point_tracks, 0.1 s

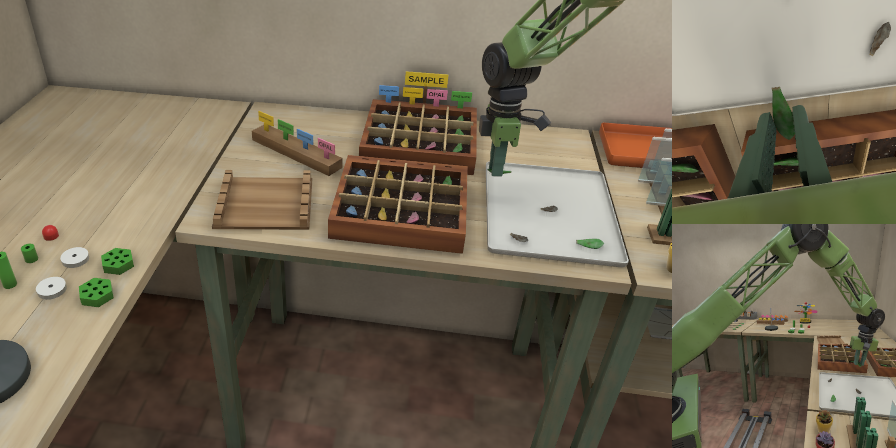R 344 -109 1412, -1 86 51, -2 51 -86, 20. Base. Camera 831, 1 -80 -60
0: (501.9, 120.7, 1.351)
1: (492.5, 168.7, 1.429)
2: (496.0, 176.9, 1.395)
base: (0.000, 0.000, 0.000)

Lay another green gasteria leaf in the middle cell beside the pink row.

0: (492.5, 123.3, 1.343)
1: (482.8, 171.6, 1.421)
2: (490.2, 179.5, 1.388)
